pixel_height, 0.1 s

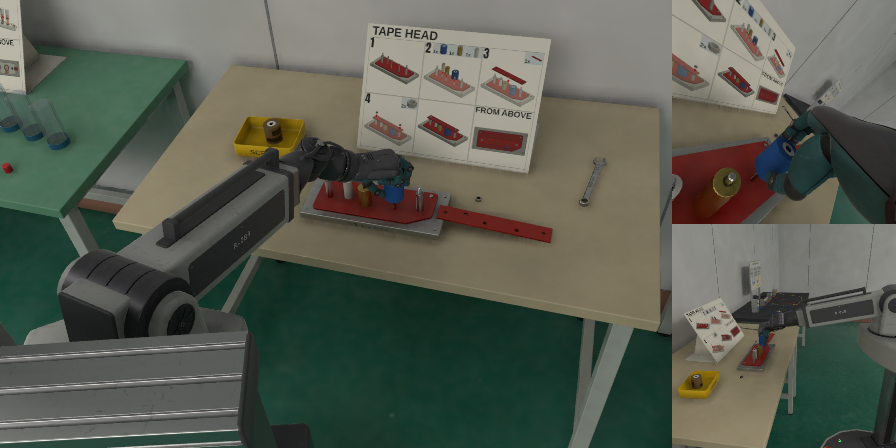R 31 960 1051, 34 93 12, 88 -36 30, 41, tips 15 18 122, 23 76 123, 6 72 123, -8 29 64, -17 31 57. Base. Camera 1058, -7 71 70, 100 10 0

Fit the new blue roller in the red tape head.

R393192074500500500485t502524493i499492499m500489497r500500498l501500501
